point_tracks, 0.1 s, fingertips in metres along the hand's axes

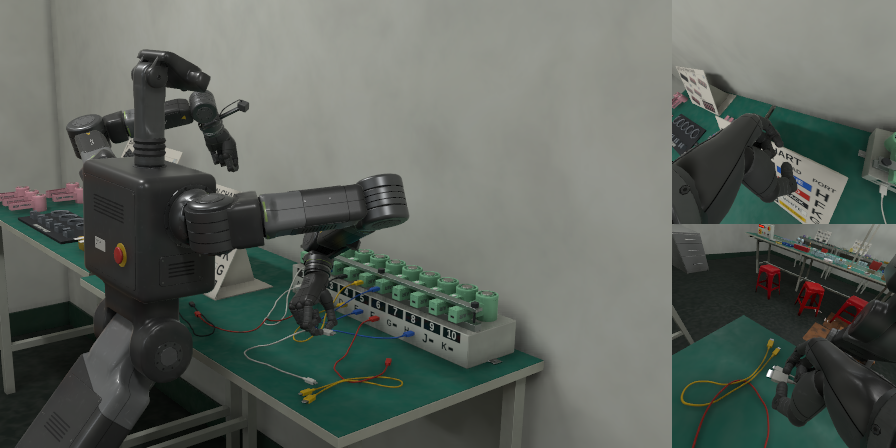R -25 240 1859, 31 95 -2, -61 18 -77, 4, tips 18 33 106, 19 60 108, 7 44 66, -10 42 59, -21 41 53. L -280 -142 2399, 26 96 13, -4 14 -99, 13, tips 17 -27 107, 17 -67 108, 7 -43 74, -10 -40 66, -22 -40 59. Base. Camera 776, 1 -97 -25
0: (306.5, 281.2, 1.861)
1: (327.0, 332.8, 1.868)
2: (320.0, 335.9, 1.850)
3 thumb: (0.018, 0.033, 0.106)
4 index: (0.019, 0.060, 0.108)
5 middle: (0.007, 0.044, 0.066)
6 ring: (-0.010, 0.042, 0.059)
7 little: (-0.021, 0.041, 0.053)
10: (222.3, 130.0, 2.384)
11: (233.3, 172.4, 2.383)
12: (235.2, 171.4, 2.416)
13 thumb: (0.017, -0.027, 0.107)
14 index: (0.017, -0.067, 0.108)
15 middle: (0.007, -0.043, 0.074)
16 ring: (-0.010, -0.040, 0.066)
17 little: (-0.022, -0.040, 0.059)
base: (0.000, 0.000, 0.000)

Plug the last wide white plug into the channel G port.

0: (313.4, 264.7, 1.873)
1: (335.0, 314.7, 1.887)
2: (330.8, 317.7, 1.869)
3 thumb: (0.018, 0.034, 0.105)
4 index: (0.019, 0.057, 0.106)
6 ring: (-0.010, 0.041, 0.059)
10: (222.2, 130.0, 2.384)
11: (233.3, 172.5, 2.383)
12: (235.2, 171.5, 2.416)
13 thumb: (0.016, -0.027, 0.106)
17 little: (-0.021, -0.040, 0.059)
